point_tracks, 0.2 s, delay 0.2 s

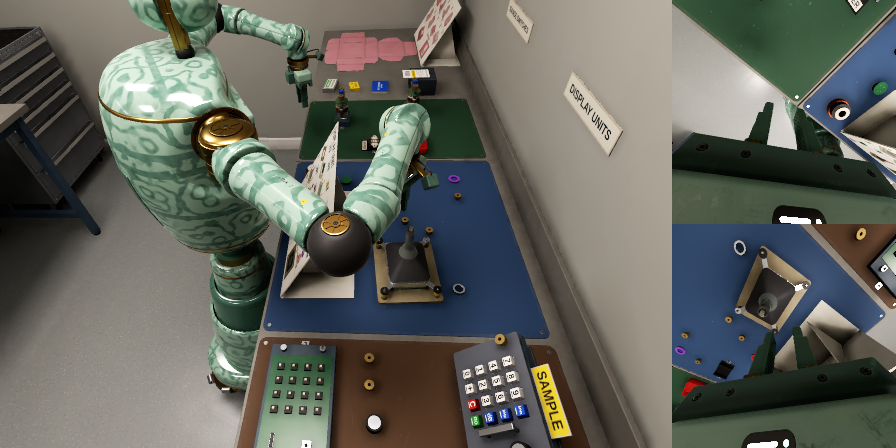R 136 -33 858, 5 70 71, -70 53 -47, 25. L -115 -428 1347, 5 70 72, 40 64 -66, 30. Base. Camera 848, -5 -70 -71
0: (400.2, 164.3, 0.772)
1: (402.7, 202.8, 0.868)
2: (390.0, 213.2, 0.847)
10: (297.8, 66.2, 1.262)
11: (304.4, 103.4, 1.331)
12: (299.5, 97.1, 1.364)
base: (0.000, 0.000, 0.000)

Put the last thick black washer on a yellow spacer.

0: (399.9, 164.4, 0.772)
1: (402.6, 202.8, 0.868)
2: (389.9, 213.3, 0.847)
10: (297.7, 66.2, 1.261)
11: (304.3, 103.4, 1.331)
12: (299.4, 97.1, 1.363)
base: (0.000, 0.000, 0.217)
